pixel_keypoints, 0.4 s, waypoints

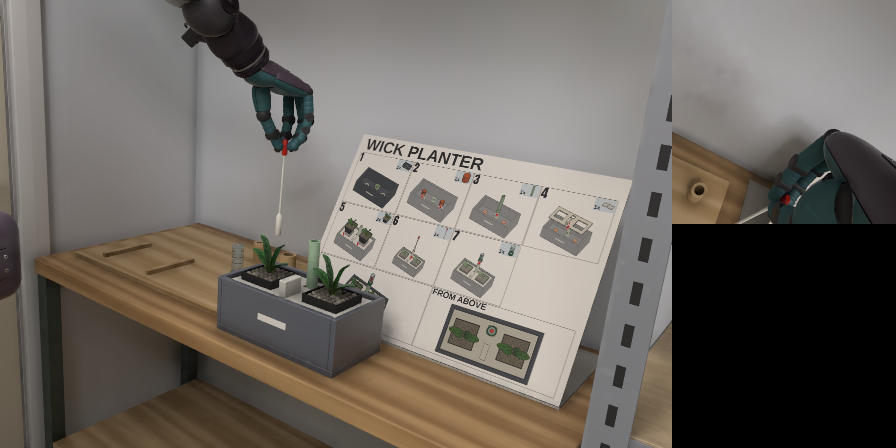R -84 -128 1055, 6 95 32, 74 -25 63, 0, tips 16 40 124, 21 52 125, 4 55 125, -13 49 121, -28 50 109. Base. Camera 410, 7 -96 -26

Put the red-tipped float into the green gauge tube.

R476205319478348325490345325t501508497i499496498m500495497r500500500l500500500 B500500500
